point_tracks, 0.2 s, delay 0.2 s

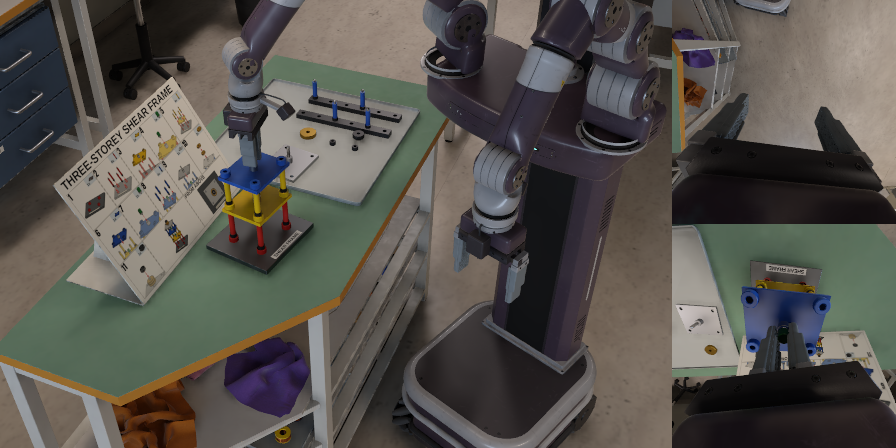R -170 -135 1758, 2 77 64, -27 62 -74, 16. L 247 88 1428, 2 76 65, 71 44 -55, 94. Base. Camera 2031, -2 -76 -65
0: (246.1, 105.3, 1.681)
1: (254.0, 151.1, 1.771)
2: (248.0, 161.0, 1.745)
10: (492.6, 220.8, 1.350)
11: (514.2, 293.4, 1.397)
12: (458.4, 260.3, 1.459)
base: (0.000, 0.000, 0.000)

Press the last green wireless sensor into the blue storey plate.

0: (246.1, 106.7, 1.683)
1: (255.8, 149.3, 1.781)
2: (246.2, 165.4, 1.739)
10: (493.0, 220.7, 1.350)
11: (514.5, 293.4, 1.397)
12: (458.6, 260.2, 1.459)
